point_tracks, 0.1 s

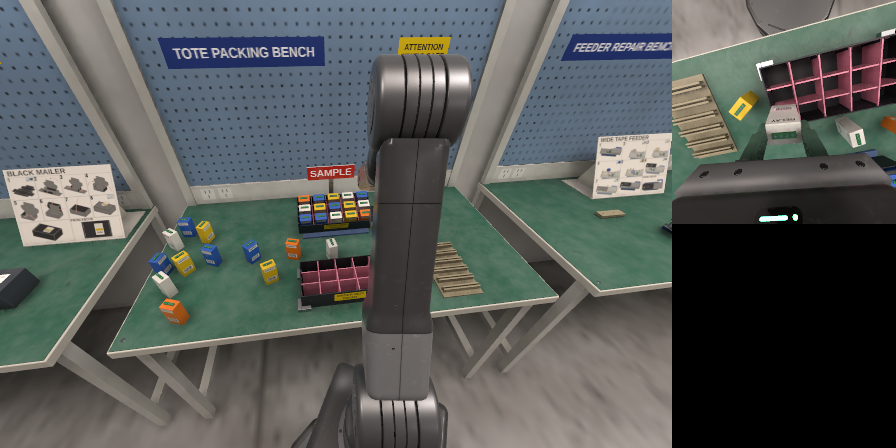R 154 53 802, -1 77 64, -100 -1 0, 45. Base. Camera 727, 0 -77 -63
0: (389.6, 209.2, 0.725)
1: (394.5, 240.0, 0.802)
2: (373.8, 239.8, 0.802)
base: (0.000, 0.000, 0.000)

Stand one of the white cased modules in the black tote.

0: (391.2, 213.3, 0.711)
1: (394.2, 243.5, 0.790)
2: (377.1, 245.1, 0.785)
